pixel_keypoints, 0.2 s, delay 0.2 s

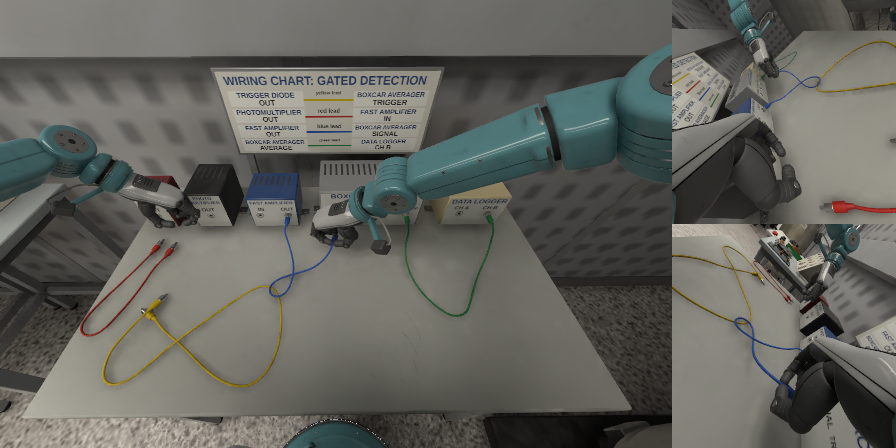R -7 45 566, 2 60 80, -95 -23 20, 0, tips 18 37 106, 19 53 108, 7 45 63. L -349 4 578, 0 65 76, -98 13 -11, 7, tips 18 -31 107, 18 -63 108, 7 -43 74. Base. Head 0 49. Camera 516, 0 -65 -76

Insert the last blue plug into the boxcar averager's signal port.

R496472526502523525491523518t501504498i501496498m499500500 L317441500339503499354499501t500500500i500499500m500500500 B500500500
